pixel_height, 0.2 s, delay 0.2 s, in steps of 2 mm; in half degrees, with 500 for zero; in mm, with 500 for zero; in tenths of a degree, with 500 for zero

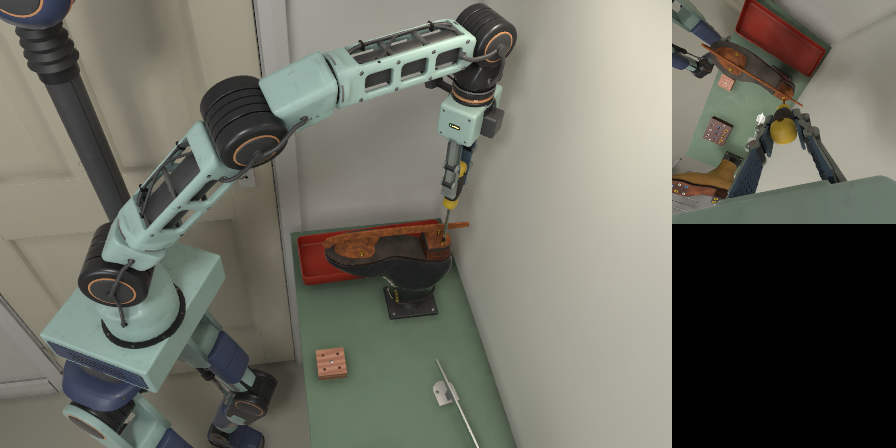R 211 695 694, 2 100 0, 59 -1 81, 32. Base. Camera 1891, 0 76 65, 100 0 0

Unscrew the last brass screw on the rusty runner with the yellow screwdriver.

R454179599503602500468 B500500500
